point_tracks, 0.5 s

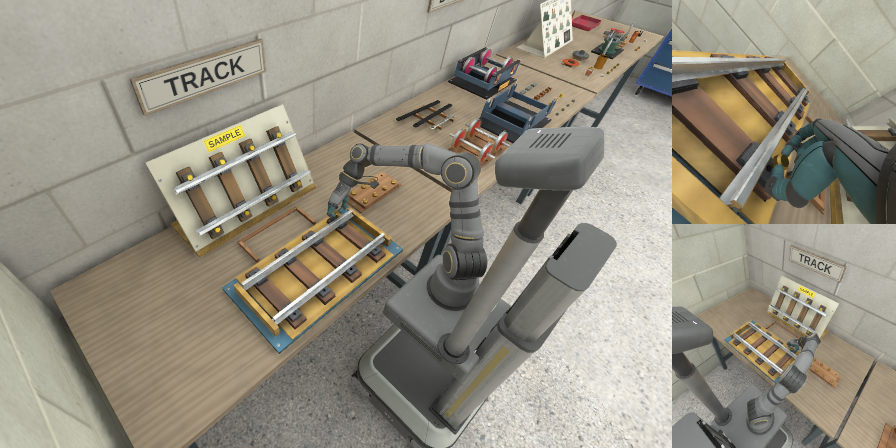R 1 -31 1256, -8 70 71, -71 46 -53, 7, tips 15 25 90, 15 52 92, 5 38 54. Base. Camera 969, 4 -67 -74
0: (338.4, 186.4, 1.171)
1: (338.0, 212.1, 1.264)
2: (332.2, 215.7, 1.249)
3: (0.015, 0.025, 0.090)
4: (0.015, 0.052, 0.092)
5: (0.005, 0.038, 0.054)
base: (0.000, 0.000, 0.000)

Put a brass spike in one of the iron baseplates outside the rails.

0: (337.7, 188.8, 1.180)
1: (336.6, 214.6, 1.271)
2: (332.4, 217.2, 1.260)
3: (0.015, 0.028, 0.088)
4: (0.016, 0.048, 0.090)
